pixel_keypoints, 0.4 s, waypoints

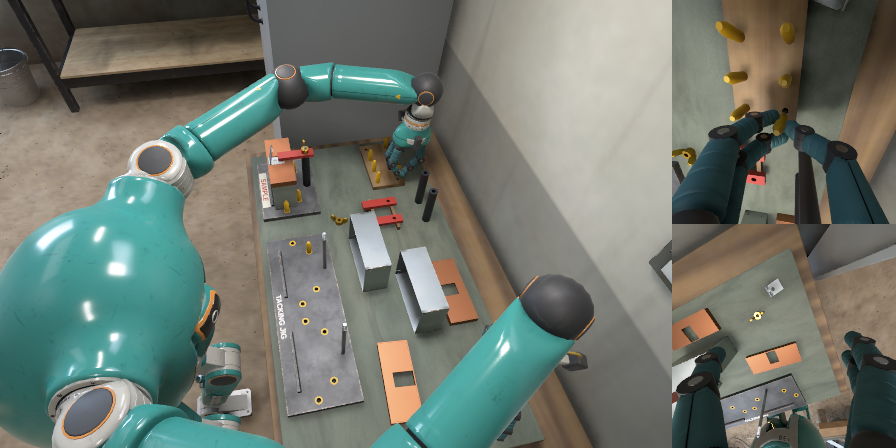R 233 233 654, -1 61 79, -17 78 -60, 126, tips 0 -75 146, 12 74 147, -12 74 147. L 167 -138 1112, -11 64 76, 97 -8 21, 0, tips 0 8 145, 12 -13 148, -12 -2 144. Base. Camera 854, 1 -61 -79

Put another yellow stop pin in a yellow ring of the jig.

R680684500 L557365358549427373539423377t500491496i500514494m500502500 B500500500
